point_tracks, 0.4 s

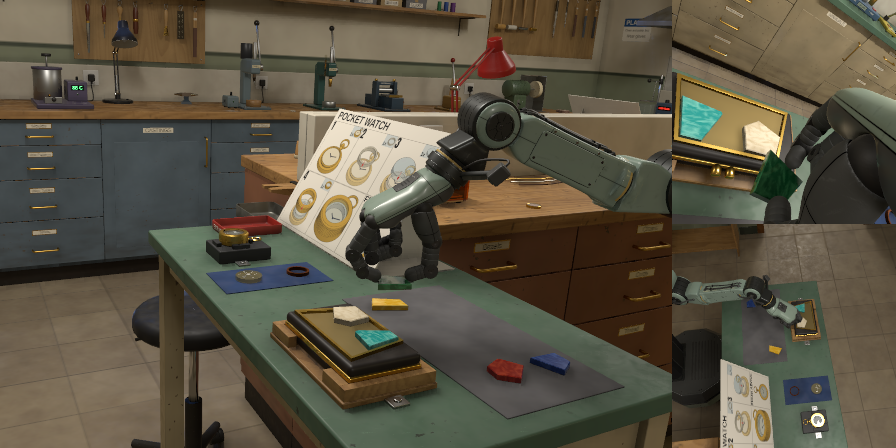R 79 82 954, -5 97 25, -99 -2 -10, 19, tips 23 30 129, 23 81 131, 8 54 76, -13 51 67. Base. Camera 404, 6 -97 -26
0: (396.7, 198.3, 0.924)
1: (404.1, 281.1, 0.956)
2: (377.1, 280.7, 0.953)
3: (0.023, 0.030, 0.129)
4: (0.023, 0.081, 0.131)
5: (0.008, 0.054, 0.076)
6: (-0.013, 0.051, 0.067)
base: (0.000, 0.000, 0.000)

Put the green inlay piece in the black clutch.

0: (368.7, 203.0, 0.907)
1: (370.5, 288.4, 0.933)
2: (354.7, 285.1, 0.943)
3: (0.022, 0.035, 0.127)
4: (0.024, 0.074, 0.128)
